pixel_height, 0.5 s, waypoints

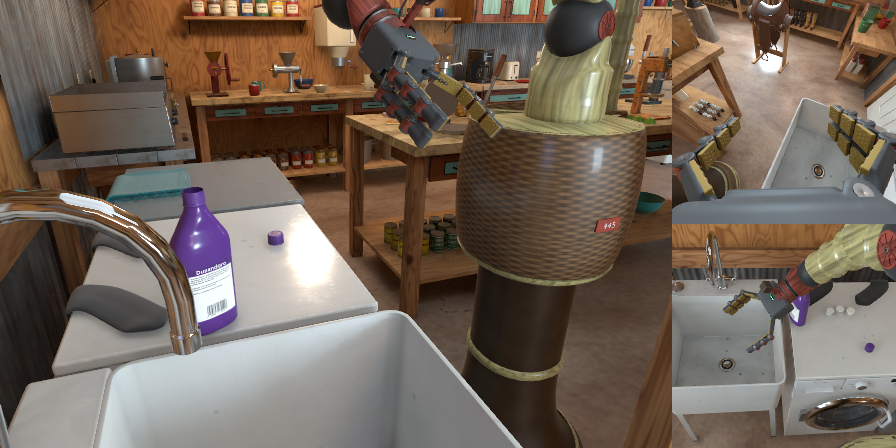R 159 106 543, 50 58 -64, -72 -13 -68, 132. Camera 463, 0 38 93, 100 1 0

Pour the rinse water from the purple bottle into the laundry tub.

R444144339499514499500
